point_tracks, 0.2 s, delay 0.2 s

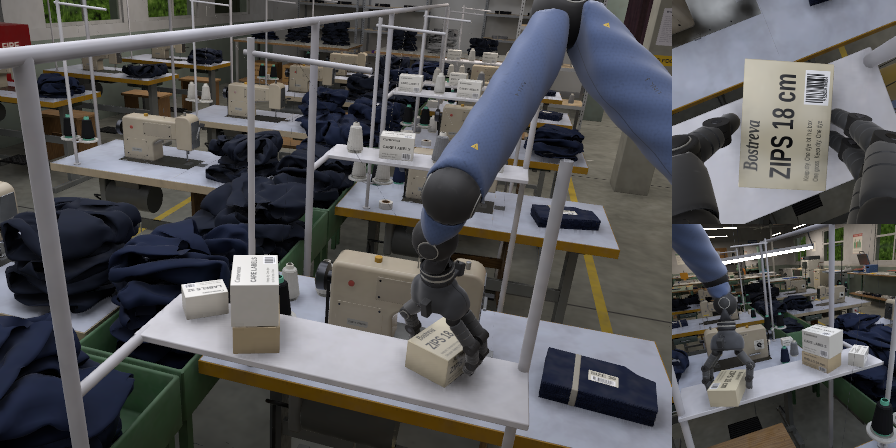R 206 235 1111, 16 80 58, 74 29 -61, 108, tips 0 -66 177, 15 64 178, -15 64 178. Camera 670, 5 -92 -38
0: (438.7, 299.8, 1.041)
1: (414.6, 331.7, 1.149)
2: (471.4, 359.6, 1.072)
3: (0.000, -0.066, 0.177)
4: (0.015, 0.064, 0.178)
5: (-0.015, 0.064, 0.178)

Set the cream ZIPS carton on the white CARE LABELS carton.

0: (439.0, 299.9, 1.041)
1: (419.0, 333.9, 1.142)
2: (466.7, 357.3, 1.077)
3: (0.000, -0.052, 0.177)
4: (0.015, 0.053, 0.178)
5: (-0.015, 0.052, 0.178)
